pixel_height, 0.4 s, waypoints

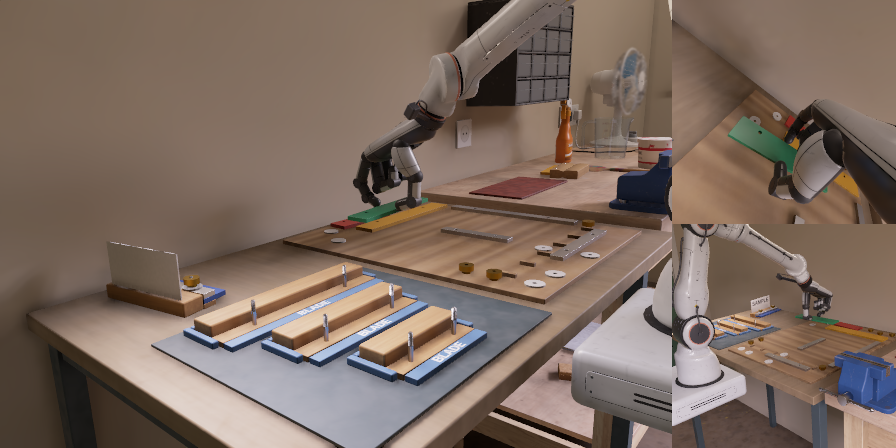R 98 249 1123, 0 100 0, -75 0 66, 22, tips 24 37 155, 24 97 157, 9 64 89, -14 61 80, -31 59 72. Camera 317, -1 24 97, 100 4 0

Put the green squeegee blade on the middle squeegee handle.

R385200101500500500485t501517493i502484493m500500501r500500500l501500501
